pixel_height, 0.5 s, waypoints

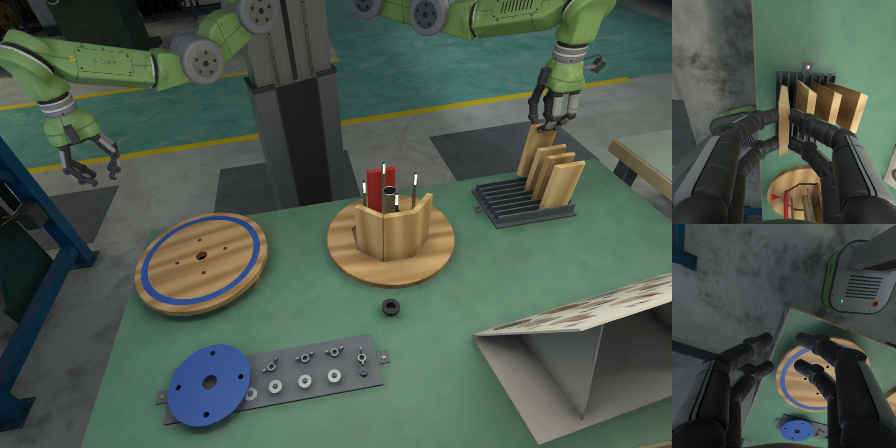R -569 448 690, 0 100 0, 86 0 51, 24, tips 19 -20 147, 18 20 146, -18 20 147, -18 -20 146. L 446 473 792, 0 100 0, 16 0 -99, 5, tips 19 10 146, 18 -11 146, -18 -11 145, -18 11 145. Base. Camera 660, -6 68 73, 100 9 0

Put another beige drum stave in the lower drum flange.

R100173211500500500499i500500500m500500500r500500500 L498124205500483500495t500473484i500537476m500535478r500465478 B500500500
